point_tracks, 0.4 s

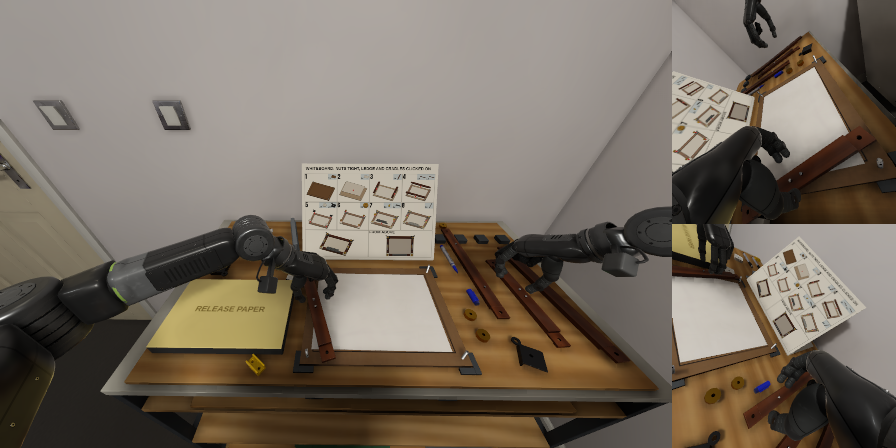R 396 120 491, 0 81 59, -57 -49 66, 40, tips 15 19 125, 24 74 126, 7 75 125, -10 40 66, -22 39 60. L -52 174 548, 0 81 58, -96 16 -22, 45, tips 15 -17 124, 23 -77 125, 6 -77 125, -10 -40 66, -21 -39 60. Base. Head 0 30. Camera 531, 0 -81 -59
0: (546.2, 235.5, 0.420)
1: (531.4, 287.2, 0.471)
2: (501.2, 269.4, 0.511)
3: (0.015, 0.019, 0.125)
4: (0.024, 0.074, 0.126)
5: (0.007, 0.075, 0.125)
6: (-0.010, 0.040, 0.066)
7: (-0.022, 0.039, 0.060)
10: (310.5, 259.0, 0.478)
11: (300.6, 297.4, 0.541)
12: (326.6, 291.2, 0.556)
13: (0.015, -0.017, 0.124)
14: (0.023, -0.077, 0.125)
15: (0.006, -0.077, 0.125)
16: (-0.010, -0.040, 0.066)
17: (-0.021, -0.039, 0.060)
base: (0.000, 0.000, 0.000)
head: (-0.002, 0.523)

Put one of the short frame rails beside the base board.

0: (546.1, 235.5, 0.421)
1: (531.4, 287.2, 0.471)
2: (501.0, 269.4, 0.511)
7: (-0.021, 0.040, 0.060)
10: (310.3, 260.7, 0.481)
11: (300.3, 298.7, 0.543)
12: (326.3, 292.4, 0.558)
13: (0.015, -0.016, 0.124)
16: (-0.010, -0.041, 0.066)
17: (-0.021, -0.039, 0.059)
head: (-0.003, 0.522)
